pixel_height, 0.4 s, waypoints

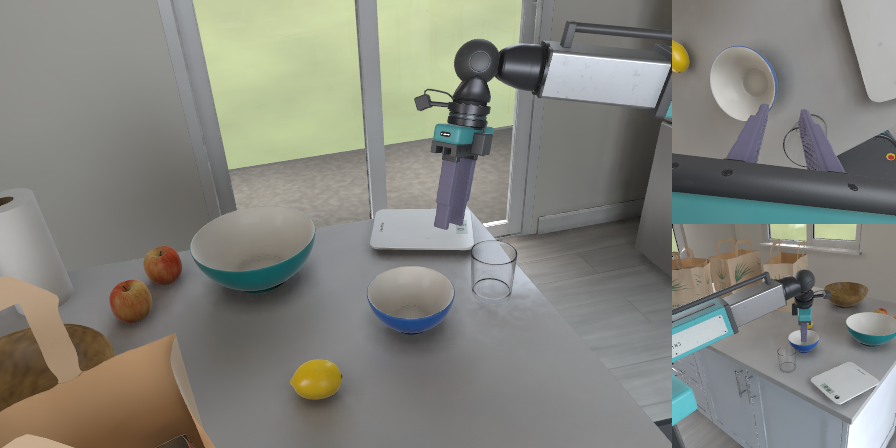R 157 483 827, -20 95 -24, 62 32 72, 42. Camera 635, -5 50 87, 100 9 0

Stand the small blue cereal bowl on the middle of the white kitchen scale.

R434255093499499501500
